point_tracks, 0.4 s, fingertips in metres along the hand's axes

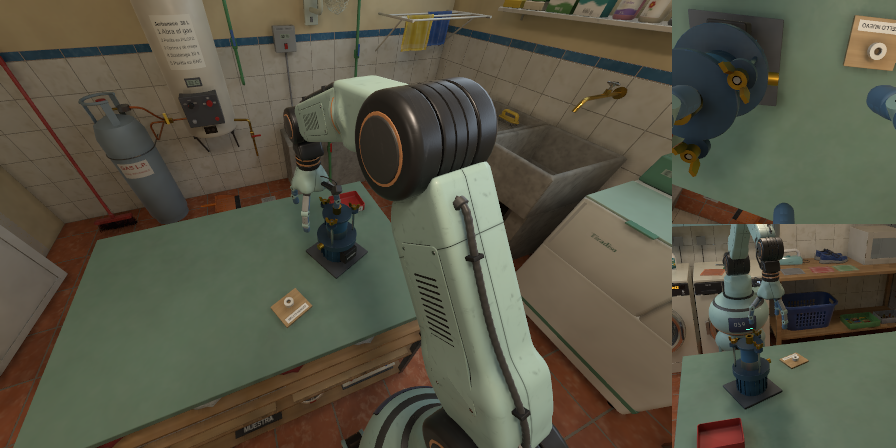R -66 -40 708, 0 70 71, -94 24 -24, 124, tips 0 -70 147, 60 35 147, -60 35 147. Base. Camera 1573, 0 -70 -71
0: (308.7, 173.8, 0.623)
1: (335.6, 203.5, 0.725)
2: (287.3, 215.1, 0.691)
3 thumb: (0.000, -0.070, 0.147)
4 index: (0.060, 0.035, 0.147)
5 middle: (-0.060, 0.035, 0.147)
base: (0.000, 0.000, 0.000)

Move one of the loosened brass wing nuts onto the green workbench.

0: (329.4, 176.1, 0.637)
1: (349.4, 207.0, 0.733)
2: (310.2, 214.0, 0.712)
3 thumb: (0.000, -0.060, 0.147)
4 index: (0.046, 0.027, 0.147)
5 middle: (-0.046, 0.027, 0.147)
